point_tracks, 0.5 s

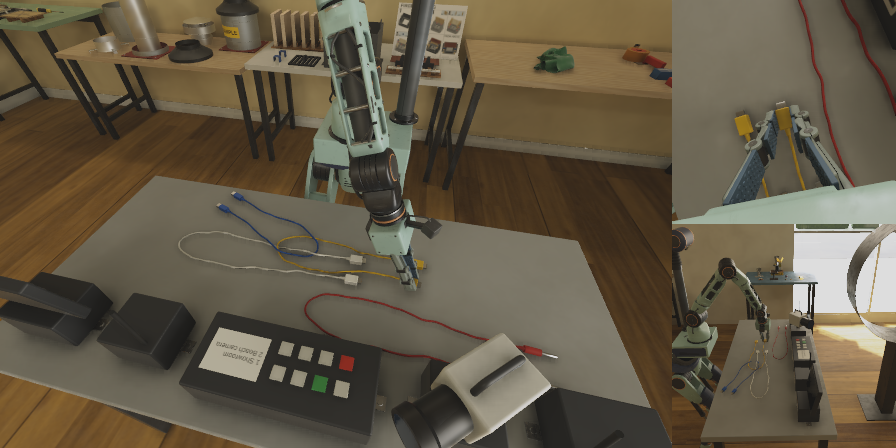R 163 117 664, 35 74 58, -35 68 -65, 20. Base. Camera 1398, 0 -70 -72
0: (396.2, 237.6, 0.595)
1: (410.9, 269.3, 0.677)
2: (407.4, 283.6, 0.652)
base: (0.000, 0.000, 0.000)

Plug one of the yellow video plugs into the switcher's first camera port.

0: (382.6, 232.0, 0.568)
1: (394.0, 279.7, 0.626)
2: (386.2, 284.2, 0.618)
